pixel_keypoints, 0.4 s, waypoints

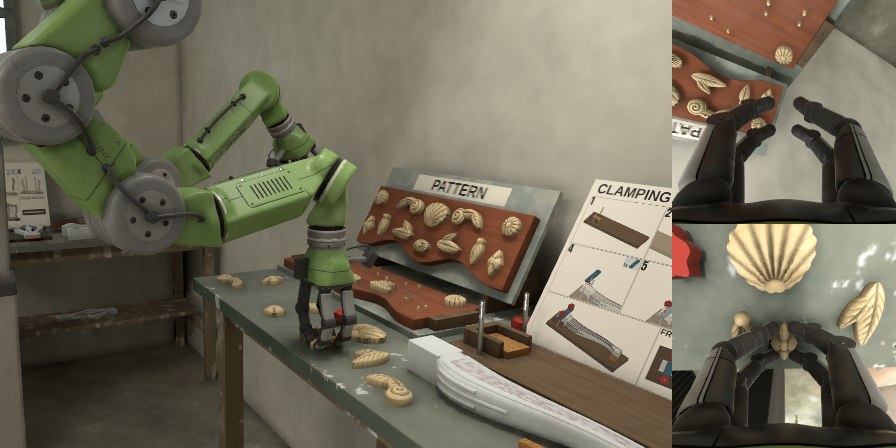R -18 181 1031, -2 98 17, 50 16 -85, 7, tips 19 -11 145, 18 12 146, -18 12 146, -18 -12 146. L -45 -92 1483, 44 72 53, -78 1 63, 19, tips 19 18 147, 18 -18 147, -18 -18 147, -18 17 147. Base. Camera 371, 2 -98 -17

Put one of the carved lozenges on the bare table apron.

R499505499494614496501619502t500512494i500483492m500482492r500518491 L454376500472439501487438498t500501500i500500500m500500500r500500500 B500500500
